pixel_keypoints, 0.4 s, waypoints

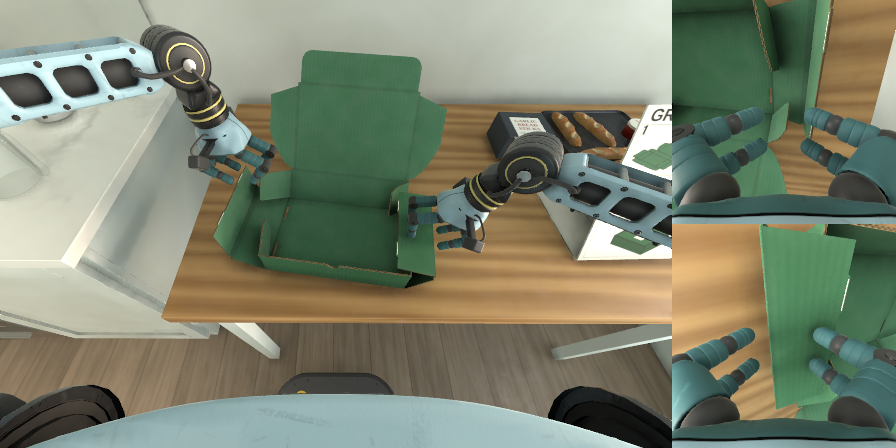R 176 20 536, -38 46 80, -91 -33 -24, 54, tips 19 -35 118, 19 35 118, -19 35 118, -19 -35 117. L -172 -89 525, 16 57 80, -98 -3 22, 34, tips 19 25 110, 19 -25 110, -19 -25 110, -19 25 110. Base. Head 0 56. Camera 516, 0 -56 -83

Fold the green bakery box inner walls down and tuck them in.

R631469512600523508572508513t500500500i500501498m500506501r500500501 L393348551409427536430429535t500499500i500501500m500501500r500499500 B500500500
